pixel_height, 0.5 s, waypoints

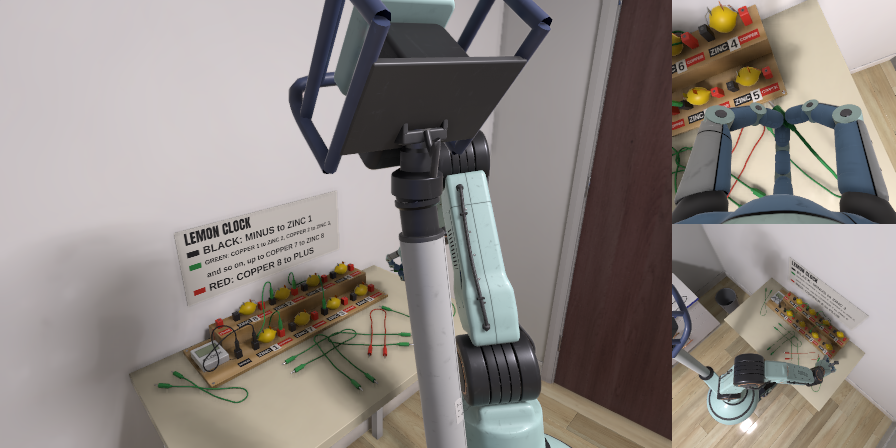R 177 571 1134, -32 76 57, 90 43 -5, 7, tips 0 -10 129, 11 4 132, -12 4 132. Base. Camera 697, -1 34 94, 100 4 0

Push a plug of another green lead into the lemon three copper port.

R384260180544429450493t500500502i485497489m515496489
